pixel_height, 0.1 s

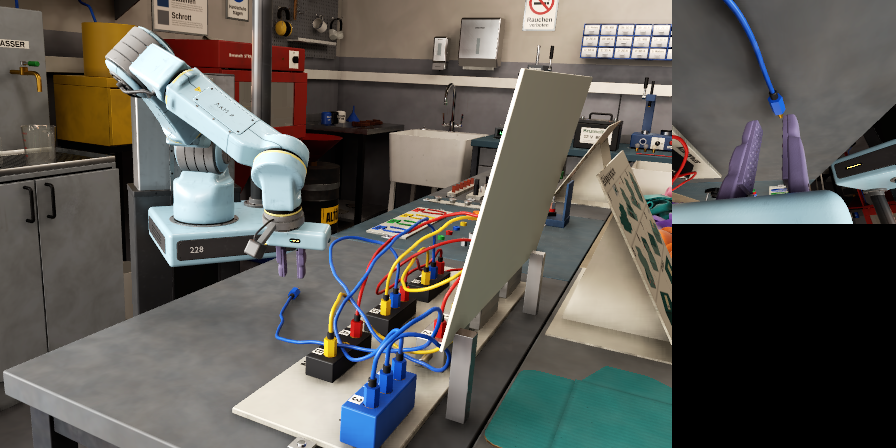R -72 335 1004, 5 98 21, -98 1 21, 21. Camera 393, 1 24 97, 100 -4 0

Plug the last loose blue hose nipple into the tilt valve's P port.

R287270053503504499500
